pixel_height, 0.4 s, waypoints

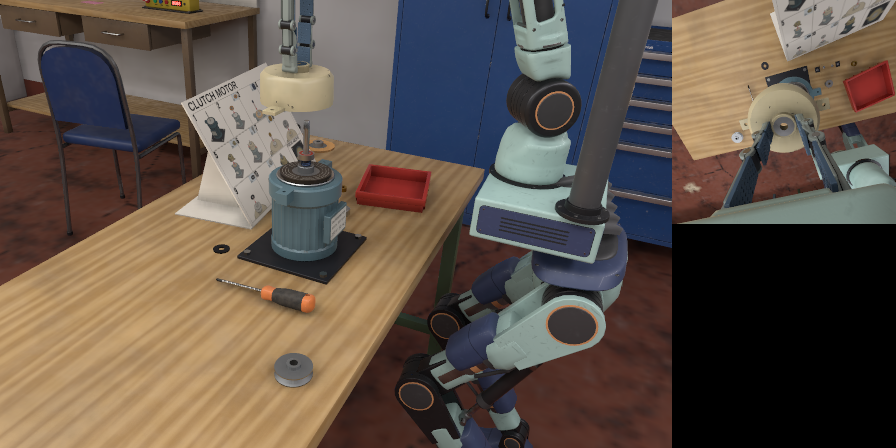R -57 207 1005, 1 100 0, 42 0 91, 41. Base. Camera 606, 2 46 89, 100 -4 0

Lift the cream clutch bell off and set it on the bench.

R250102350500500500490 B500500500
